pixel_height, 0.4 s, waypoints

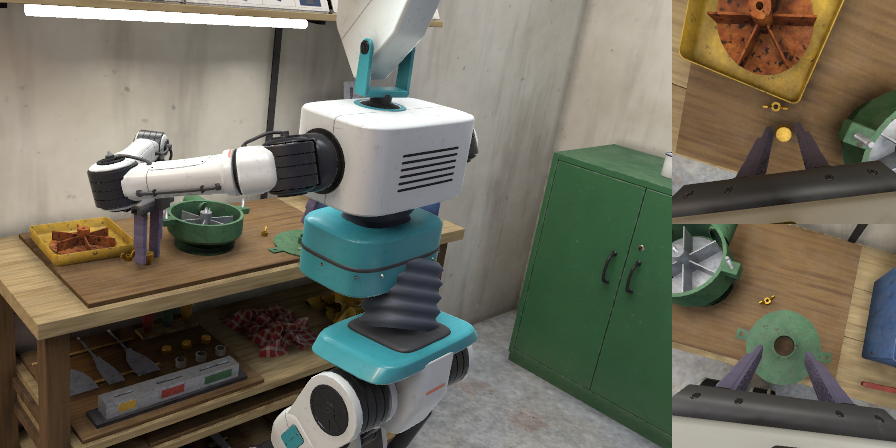R 28 612 1717, -26 94 23, 67 0 74, 77. L -352 674 1504, 0 100 0, 36 0 93, 42. Base. Camera 708, 4 34 94, 99 -12 0

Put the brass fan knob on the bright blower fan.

L147253037500500500458 B500500500
